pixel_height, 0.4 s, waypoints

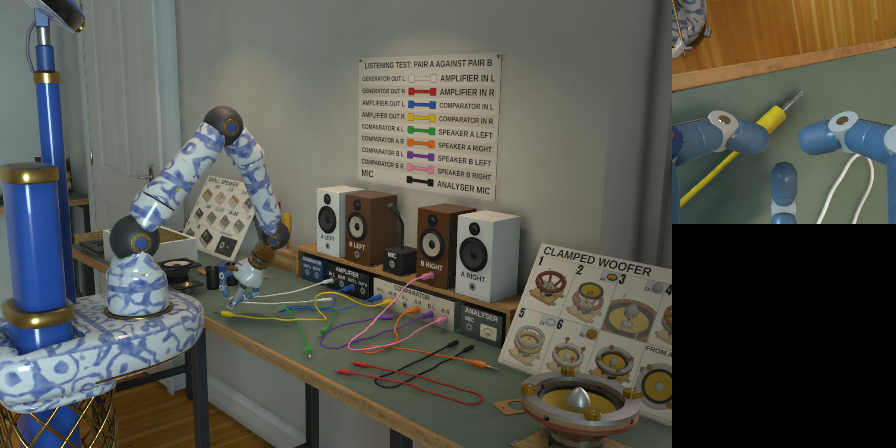R -293 594 1853, -54 80 27, 3 -30 95, 22, tips 0 -20 132, 16 9 132, -16 9 132. Base. Camera 642, 0 20 98, 100 0 0

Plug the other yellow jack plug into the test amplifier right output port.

R226304034500500500499t500500499i500500500m500500500
